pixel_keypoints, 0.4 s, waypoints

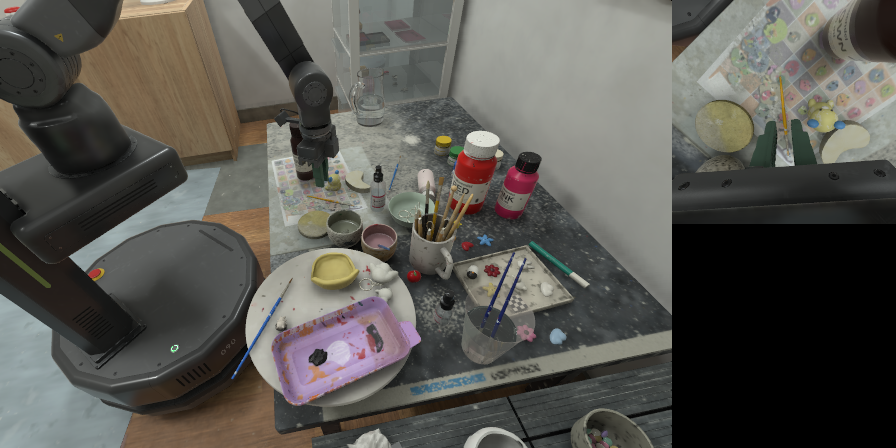R -34 -110 790, 7 70 71, 37 -67 64, 16. Camera 548, -7 -70 -71

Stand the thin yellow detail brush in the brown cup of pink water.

R483400557485465551491452550
